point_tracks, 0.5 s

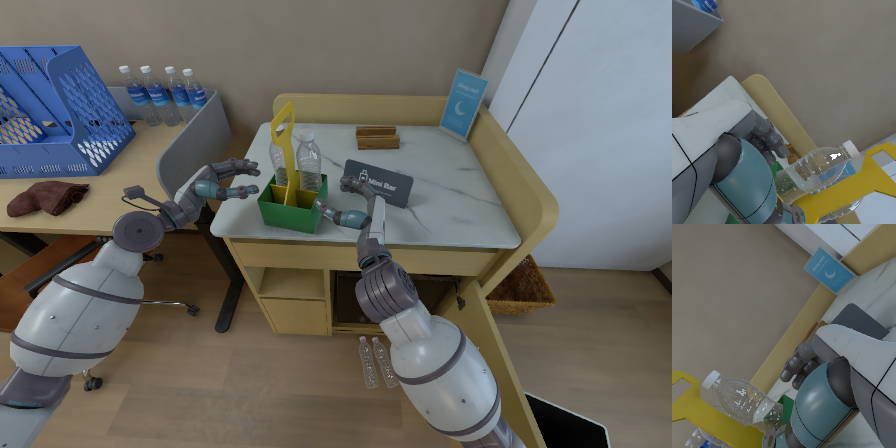R -2 -68 582, -75 -48 46, 66 -58 47, 66, tips 21 15 154, 29 102 155, 6 101 155. L -207 -111 614, 98 -14 16, 21 71 -67, 66, tips 21 -15 153, 30 -101 154, 6 -102 155. Base. Head 3 49. Camera 1401, 0 -66 -75
0: (377.1, 217.6, 0.526)
1: (321.1, 203.5, 0.561)
2: (346.0, 183.8, 0.602)
3: (0.021, 0.015, 0.154)
4: (0.029, 0.102, 0.155)
5: (0.006, 0.101, 0.155)
10: (197.1, 183.2, 0.595)
11: (249.5, 188.3, 0.585)
12: (250.0, 167.5, 0.643)
13: (0.021, -0.015, 0.153)
14: (0.030, -0.101, 0.154)
15: (0.006, -0.102, 0.155)
base: (0.000, 0.000, 0.000)
head: (0.052, 0.849)

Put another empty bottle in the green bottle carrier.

0: (391.9, 274.2, 0.491)
1: (335.5, 255.3, 0.550)
2: (363.5, 235.1, 0.587)
10: (168.1, 222.4, 0.523)
11: (230.8, 229.3, 0.531)
12: (230.5, 209.3, 0.598)
